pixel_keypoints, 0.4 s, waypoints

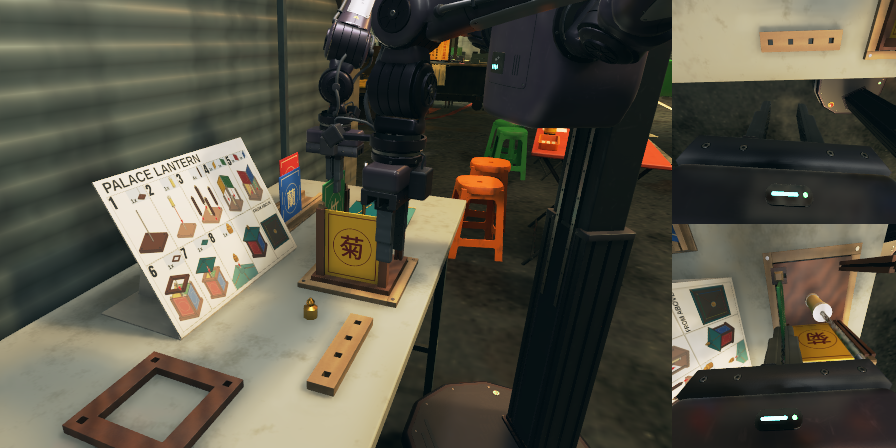R -4 -80 994, -2 92 38, 93 15 -33, 2. L 74 31 634, -2 93 37, 46 -32 83, 34. Base. Camera 1295, 2 -93 -37

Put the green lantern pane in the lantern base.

R498389517493470515500471517 L559404500 B500500500
